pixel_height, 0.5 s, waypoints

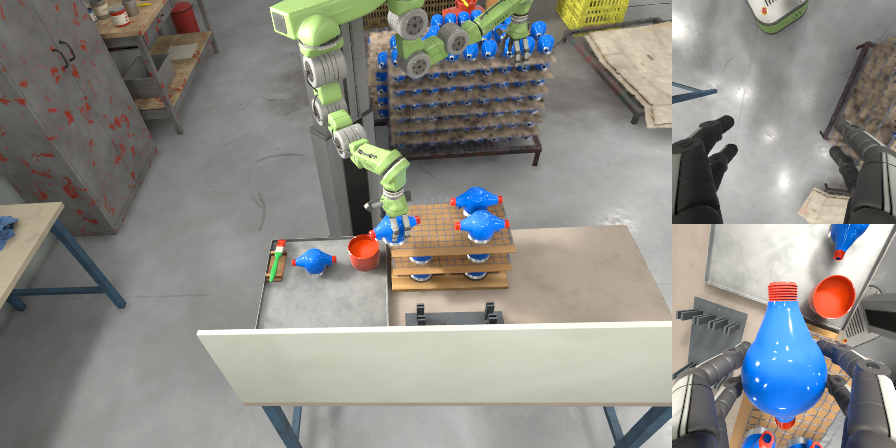R 53 1093 987, 0 100 0, -31 -1 95, 69, tips 19 -42 146, 18 43 146, -18 43 146, -18 -42 146. L 617 1023 1823, 0 100 -1, -21 1 98, 111, tips 18 64 147, 18 -64 146, -18 -64 147, -18 64 147. Base. Camera 1396, -9 73 68, 99 12 0

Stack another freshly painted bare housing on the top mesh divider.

R419215318500538500485t499533491i500447480m500447480r500553480 L512056373500500500501t500500500i500500500m500500500r500500500 B500500500
